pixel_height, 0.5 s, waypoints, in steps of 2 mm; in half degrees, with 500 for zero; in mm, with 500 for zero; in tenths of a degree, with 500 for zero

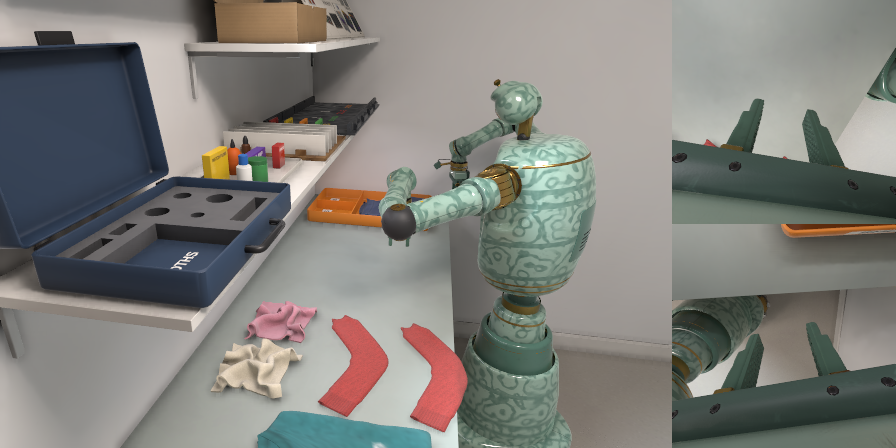R 497 639 1842, 0 100 -1, 4 1 100, 48. L 207 641 1400, 1 100 -1, 99 -1 -14, 44. Base. Camera 1606, 0 38 92, 100 0 0

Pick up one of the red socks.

R455196484 L398241483 B466607556
